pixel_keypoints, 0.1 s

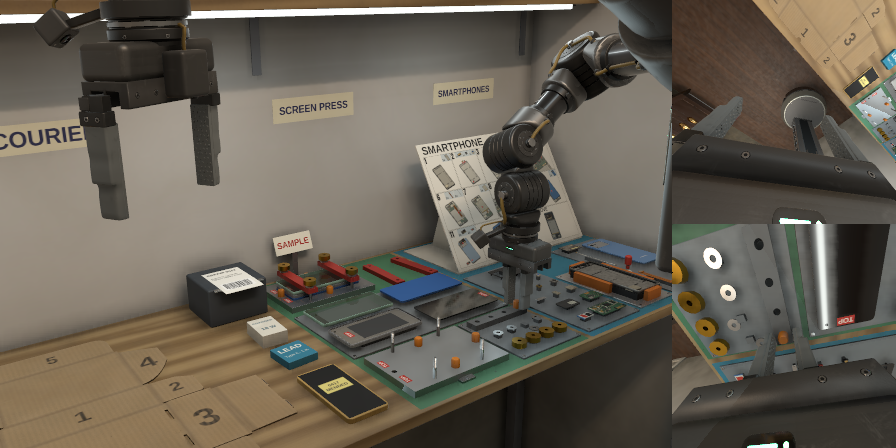R 338 141 1258, 4 96 29, -55 -22 80, 26. L -147 -32 576, 3 96 29, 44 -27 85, 110. Base. Camera 1391, -3 -96 -29

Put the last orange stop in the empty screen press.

R682521500685616505673608494 L314227499 B500500500
